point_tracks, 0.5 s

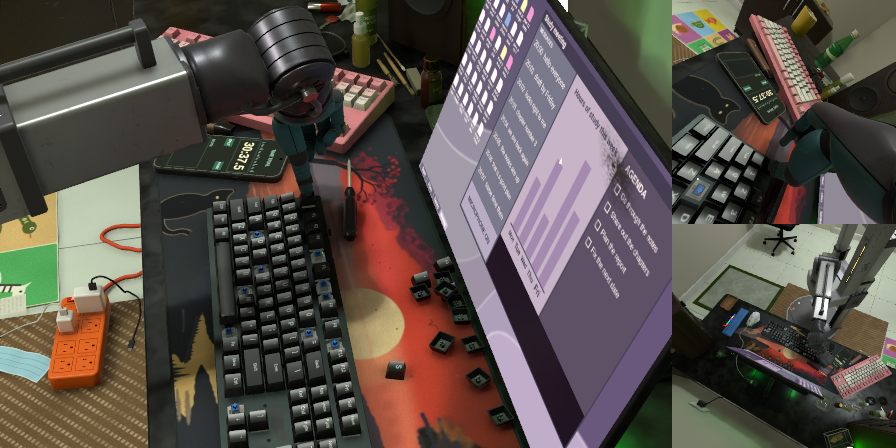R -35 -58 1161, 15 80 58, -7 -58 81, 10, tips 16 27 123, 15 67 123, 6 37 86, -9 31 78, -18 32 70. Camera 739, -4 -77 -63
0: (284.9, 77.4, 1.092)
1: (304.4, 178.4, 1.149)
2: (303.0, 164.3, 1.173)
3: (0.016, 0.027, 0.123)
4: (0.015, 0.067, 0.123)
5: (0.006, 0.037, 0.086)
6: (-0.009, 0.031, 0.078)
7: (-0.018, 0.032, 0.070)

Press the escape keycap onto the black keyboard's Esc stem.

0: (279.2, 20.5, 1.051)
1: (300.2, 129.2, 1.107)
2: (298.5, 111.5, 1.138)
3: (0.015, 0.022, 0.123)
4: (0.015, 0.072, 0.123)
5: (0.006, 0.037, 0.087)
7: (-0.018, 0.032, 0.071)
